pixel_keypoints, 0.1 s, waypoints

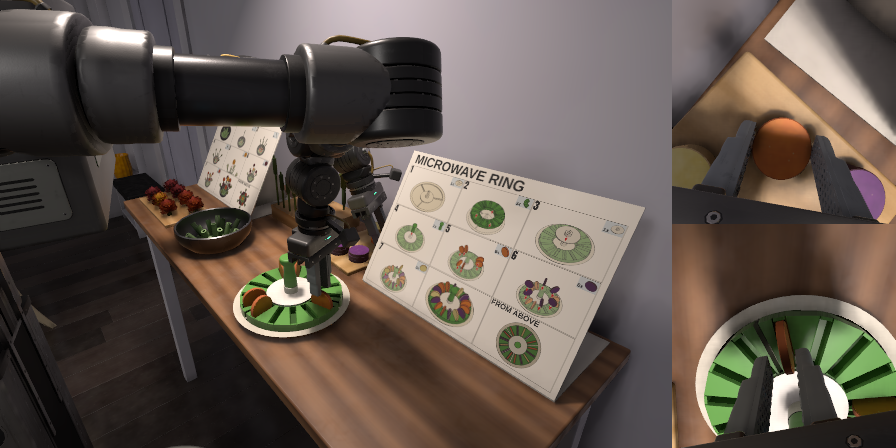R -30 115 761, 4 89 44, -56 39 -73, 20. L 111 28 984, 37 90 23, -44 39 -81, 45. Base. Camera 497, -4 -90 -43

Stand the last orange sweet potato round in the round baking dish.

R481472453491540483483561484 L518426478531501454544492446 B500500500
